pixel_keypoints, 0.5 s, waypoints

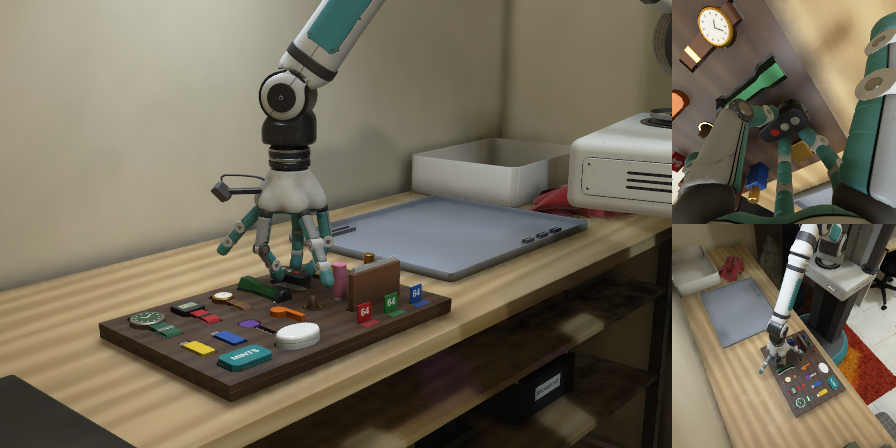R -66 64 1210, 0 97 24, 70 -17 69, 35, tips 0 -24 147, 113 -37 129, 16 23 147, -13 20 148, -112 -36 130. Base. Camera 1179, -1 -97 -24

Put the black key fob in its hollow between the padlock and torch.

R453451501445576505464567497t500507497i499500500m498495498r503494497l499499500
